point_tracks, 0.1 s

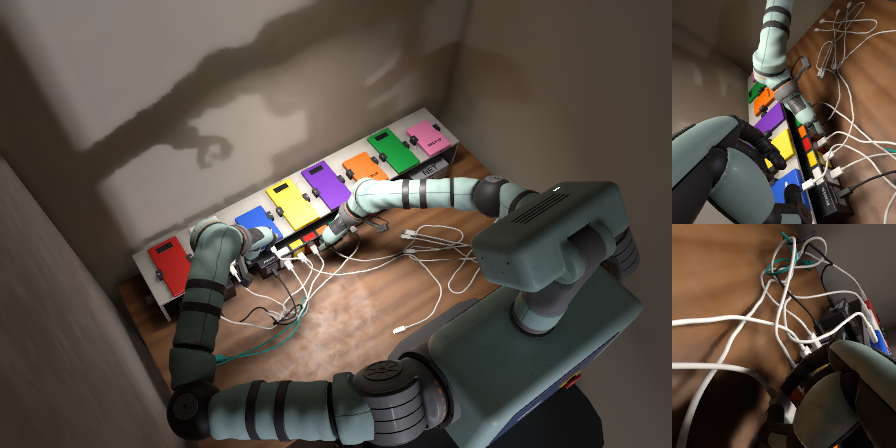R -17 56 1445, -15 40 91, -81 48 -35, 5, tips 16 27 91, 15 51 92, 5 38 53. L -159 66 1179, -9 49 87, -66 63 -42, 9, tips 15 -24 90, 14 -55 92, 5 -36 62. Base. Camera 2074, 2 -54 -84
0: (335.7, 226.5, 1.336)
1: (332.3, 242.0, 1.449)
2: (324.7, 246.7, 1.440)
3: (0.016, 0.027, 0.091)
4: (0.015, 0.051, 0.092)
5: (0.005, 0.038, 0.053)
10: (259.2, 226.7, 1.075)
11: (256.0, 258.1, 1.173)
12: (265.8, 249.2, 1.186)
13: (0.015, -0.024, 0.090)
14: (0.014, -0.055, 0.092)
15: (0.005, -0.036, 0.062)
base: (0.000, 0.000, 0.000)

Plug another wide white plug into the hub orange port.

0: (335.3, 224.4, 1.340)
1: (331.2, 240.5, 1.452)
2: (325.1, 244.4, 1.445)
3: (0.018, 0.053, 0.072)
4: (0.021, 0.027, 0.072)
10: (259.0, 226.4, 1.076)
11: (255.9, 257.8, 1.174)
12: (265.6, 249.0, 1.186)
13: (0.015, -0.023, 0.091)
15: (0.005, -0.036, 0.063)
